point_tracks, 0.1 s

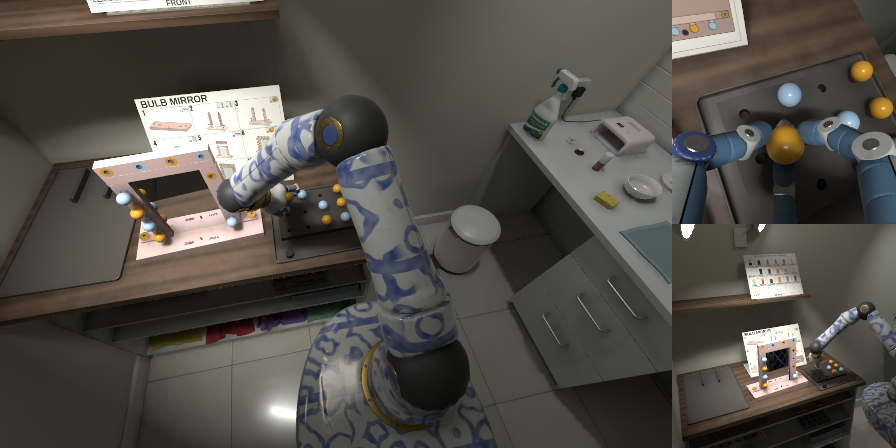R -141 -79 852, 27 -7 96, 83 52 -20, 23, tips 0 -19 146, 18 11 146, -17 10 146. Base. Head -10 55. Camera 755, 0 -57 -82
0: (266.2, 195.4, 0.737)
1: (280.9, 192.4, 0.856)
2: (292.6, 199.9, 0.847)
3: (0.000, -0.019, 0.146)
4: (0.018, 0.011, 0.146)
5: (-0.017, 0.010, 0.146)
base: (0.000, 0.000, 0.000)
head: (-0.171, 0.964)

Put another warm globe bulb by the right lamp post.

0: (256.4, 210.6, 0.730)
1: (273.4, 199.1, 0.843)
2: (282.0, 202.5, 0.839)
3: (0.000, -0.011, 0.143)
4: (0.009, 0.005, 0.142)
5: (-0.007, 0.004, 0.141)
head: (-0.169, 0.964)
